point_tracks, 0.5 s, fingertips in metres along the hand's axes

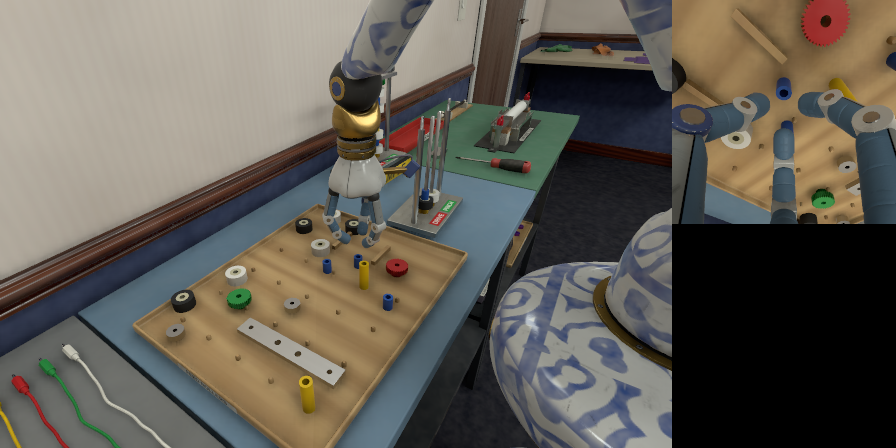R 39 19 665, 5 85 52, -38 49 -78, 26, tips 0 -21 146, 19 10 146, -18 11 146. Base. Camera 1220, -4 -85 -52
0: (356.1, 170.0, 0.603)
1: (361.6, 227.1, 0.684)
2: (352.7, 240.8, 0.647)
3 thumb: (0.000, -0.021, 0.146)
4 index: (0.019, 0.010, 0.146)
5 middle: (-0.018, 0.011, 0.146)
base: (0.000, 0.000, 0.000)

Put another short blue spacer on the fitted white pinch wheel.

0: (355.6, 181.3, 0.614)
1: (360.9, 236.2, 0.694)
2: (352.0, 250.2, 0.658)
4 index: (0.018, 0.011, 0.146)
5 middle: (-0.019, 0.010, 0.146)
